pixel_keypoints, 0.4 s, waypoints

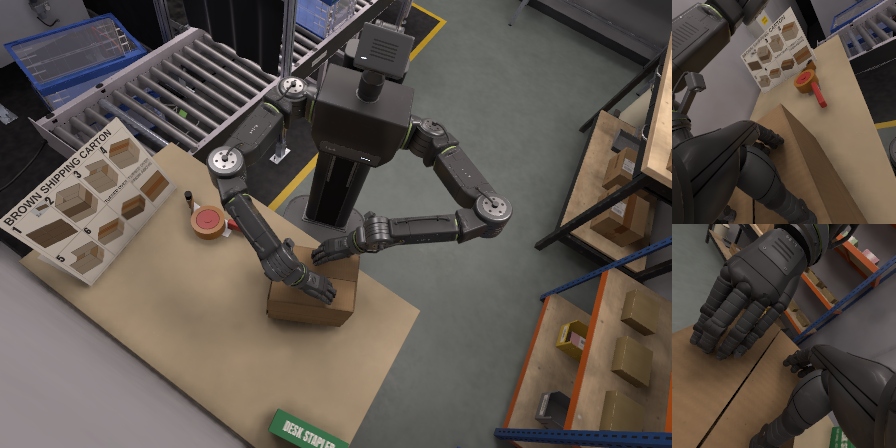R -63 183 1031, -17 47 86, 98 19 8, 81, tips 14 -11 103, 21 89 104, 3 90 104, -11 90 102, -23 87 86. L -13 91 1089, -15 47 87, 99 4 15, 81, tips 13 11 103, 17 -88 105, 3 -90 104, -11 -90 102, -24 -88 86. Base. Camera 1972, 18 -47 -87

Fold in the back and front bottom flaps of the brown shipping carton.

R476572459452590463489601464t501504500i498500500m500499501l500501500 L513510476518539479488537477t500500500i500499499m500501502r501500500l500500500 B500500500
